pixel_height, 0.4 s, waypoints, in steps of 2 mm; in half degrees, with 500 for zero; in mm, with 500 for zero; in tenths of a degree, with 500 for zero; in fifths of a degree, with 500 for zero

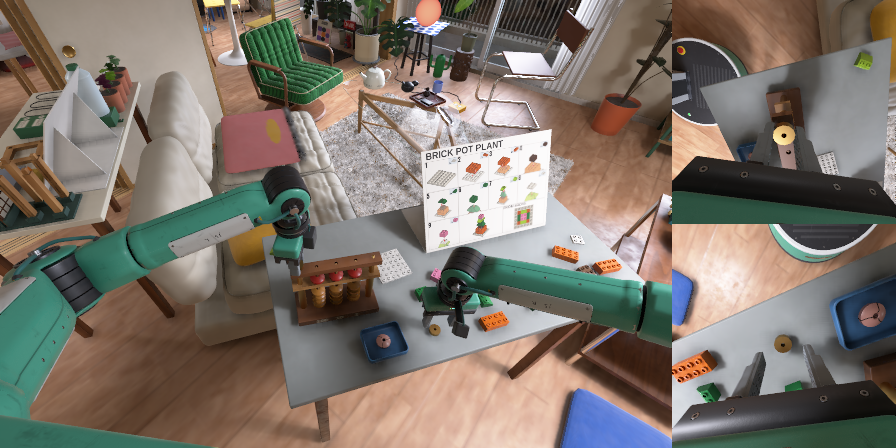R 244 733 362, -1 100 -1, -100 -1 -6, 50. L -85 585 422, 0 100 0, 15 0 99, 26. Base. Head 7 47. Camera 1550, 0 73 68, 100 0 0

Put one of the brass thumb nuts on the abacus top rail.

R437320408 L296264481500511500474 B500500500 E499500
